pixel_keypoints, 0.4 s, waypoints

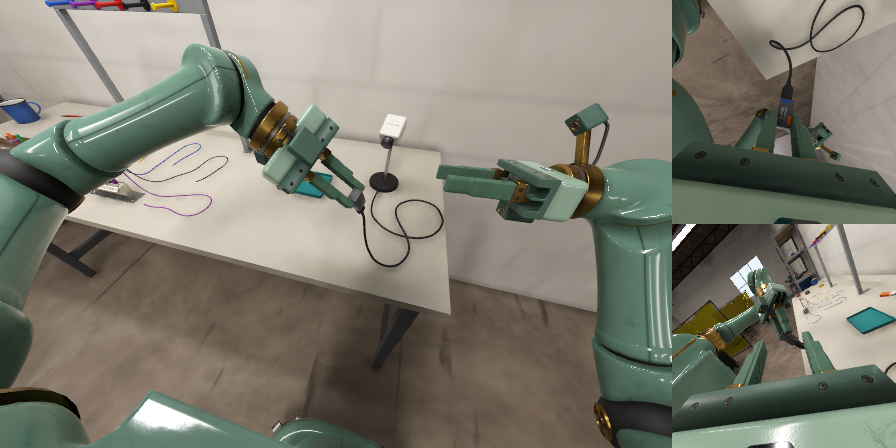R 158 -64 309, -97 -15 17, 22 -45 87, 50. L 22 -47 344, 75 55 37, 55 -83 11, 19. Camera 1259, 0 -68 -74

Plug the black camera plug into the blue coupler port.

R721446456620449500613425493 L456387504518462532509475551
